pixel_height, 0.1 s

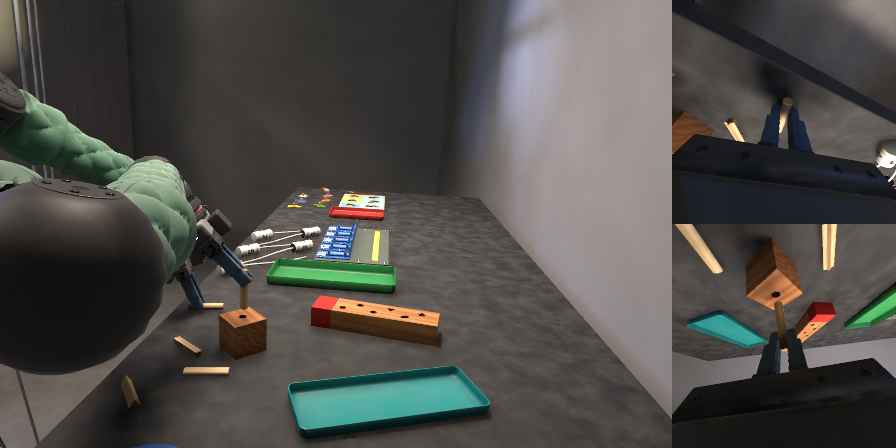R -144 304 794, 65 75 9, -15 1 99, 11. L -262 419 939, 35 93 4, -13 0 99, 12. Camera 437, 1 25 97, 100 -4 0

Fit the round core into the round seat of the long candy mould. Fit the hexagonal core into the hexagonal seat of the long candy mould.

R260264150500488502489 L197301018500500500488
